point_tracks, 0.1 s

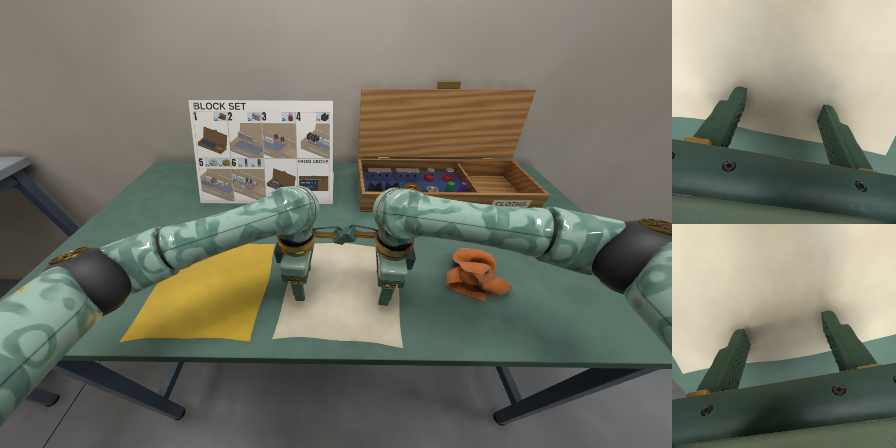R 104 133 539, -1 73 68, 8 -68 73, 70. L -75 128 552, -1 73 68, -8 68 -73, 69. Base. Head 0 43. Camera 1343, 0 -73 -68
0: (390.9, 247.3, 0.457)
1: (383.1, 301.6, 0.507)
2: (380.4, 266.6, 0.572)
10: (296.9, 243.8, 0.470)
11: (298.4, 297.2, 0.519)
12: (305.5, 263.8, 0.585)
base: (0.000, 0.000, 0.000)
head: (-0.002, 0.750)

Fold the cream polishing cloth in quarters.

0: (390.7, 247.8, 0.459)
1: (382.9, 301.9, 0.508)
2: (380.3, 267.0, 0.574)
10: (297.2, 244.4, 0.473)
11: (298.5, 298.0, 0.521)
12: (305.6, 264.8, 0.587)
head: (0.000, 0.750)
